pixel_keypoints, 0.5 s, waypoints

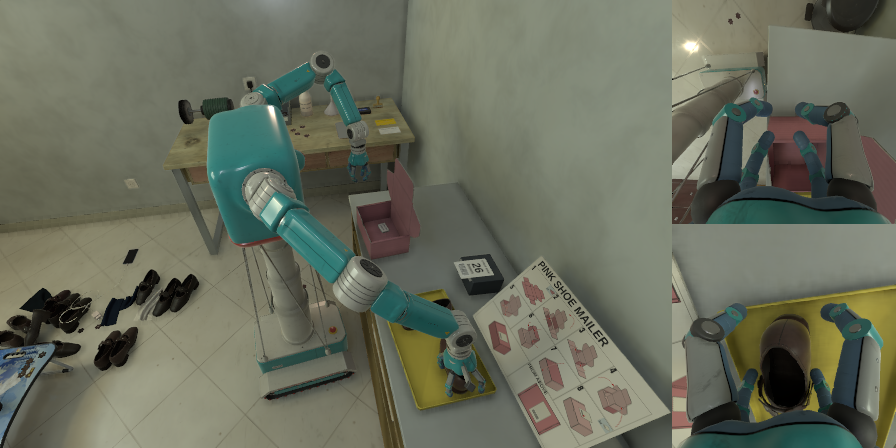R 348 427 955, 24 80 56, -69 -27 67, 101, tips 0 -58 123, 57 0 123, 0 57 123, -57 0 123. L 100 -205 1483, 7 74 67, 55 -59 59, 37, tips 0 25 123, 26 0 123, 0 -25 123, -25 0 123. Base. Camera 1842, -6 -74 -67

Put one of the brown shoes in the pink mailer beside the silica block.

R621688500642743505605710496t500506500i492500500m500493500r508500500 L521392500t500500500i500500500m500500499r500500500 B500500500
